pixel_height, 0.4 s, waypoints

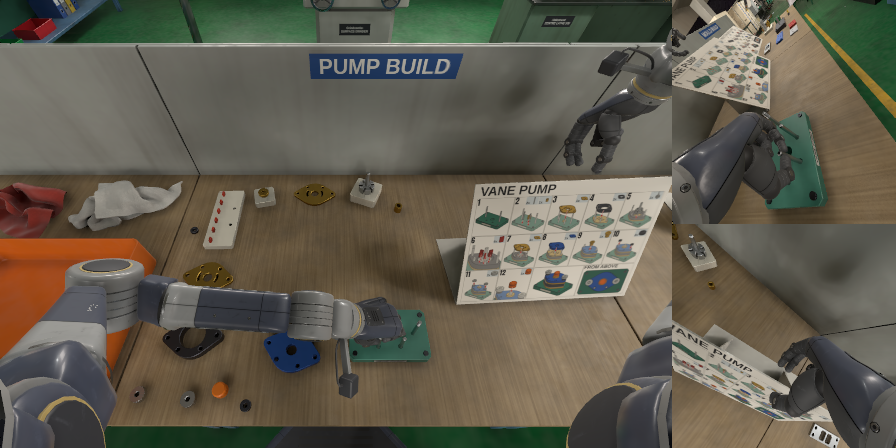R 494 401 452, 1 88 -47, -2 47 88, 40, tips 15 20 124, 24 75 125, 6 74 125, -10 40 66, -21 39 60. L 92 642 181, 9 100 3, -96 9 -26, 0, tips 18 -35 106, 20 -54 108, 7 -44 65, -10 -42 58, -22 -41 52. Base. Head 0 53. Camera 705, 0 80 60, 100 0 0

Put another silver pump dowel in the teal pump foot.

R585161304500500500501t500501500i500500500m500500500r500500500l500500500 L380338060t501496499i500504498m500500500r500500500l500500500 B500500500
